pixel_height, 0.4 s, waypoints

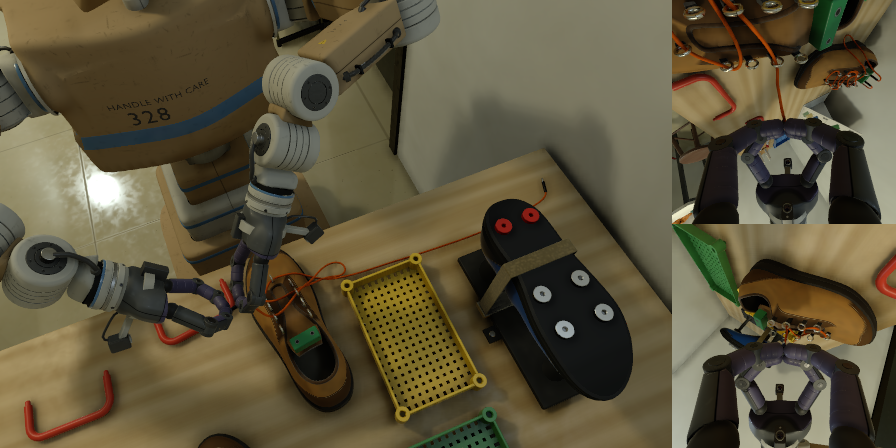R -182 640 214, 76 65 1, -43 50 75, 0, tips 0 -9 130, 0 8 131. L -170 637 221, -34 68 -65, 43 -50 -75, 0, tips 0 8 130, 0 -8 131. Base. Camera 794, -5 88 48, 100 5 0

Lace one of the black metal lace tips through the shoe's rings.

R229310155500500500513t500494500i500506500 L238304157t500487491i500519486 B500500500
